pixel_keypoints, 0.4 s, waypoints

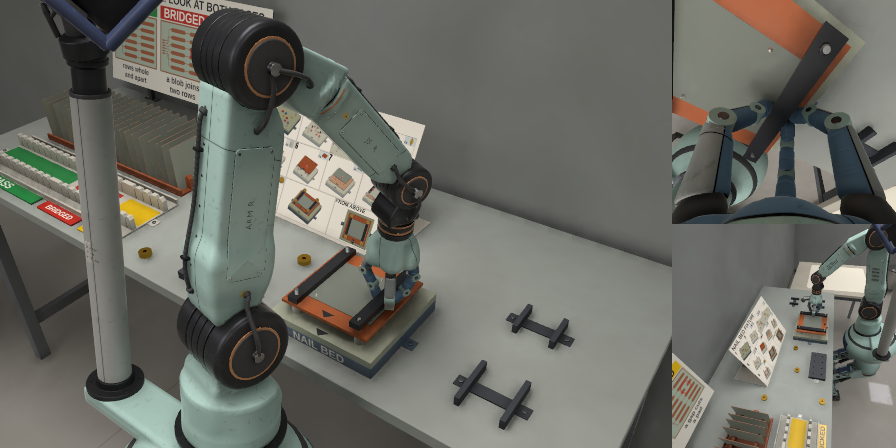R 92 130 1162, -3 80 60, 80 38 -47, 16, tips 0 -22 147, 8 10 143, -9 10 143. Base. Camera 853, -4 -83 -56

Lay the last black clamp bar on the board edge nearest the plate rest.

R556531500546605497556613503t500514494i497493497m503494497
